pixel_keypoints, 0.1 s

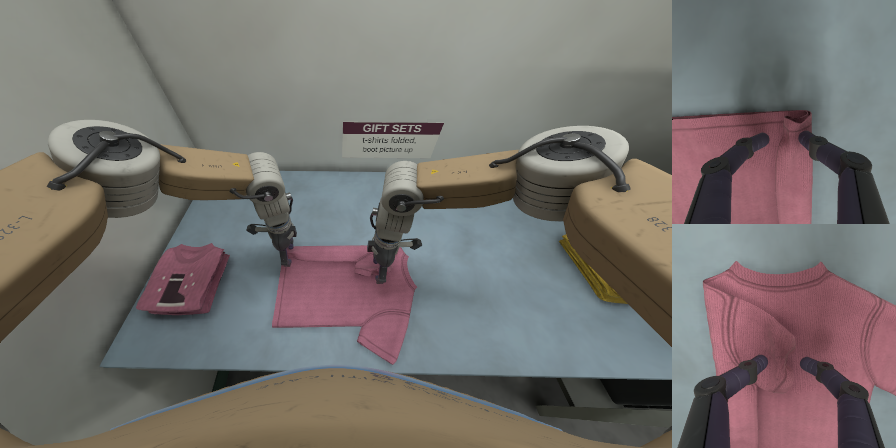R 117 126 635, 0 61 79, 0 79 -61, 37, tips 0 -27 146, 0 26 146. L -139 88 673, 0 58 81, 0 -81 58, 33, tips 0 25 146, 0 -25 146. Base. Head 0 52. Camera 620, 0 -61 -79

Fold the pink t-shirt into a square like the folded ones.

R548531482539551489542582480t500500499i500500500 L444508482453532480451553486t500501500i500500500
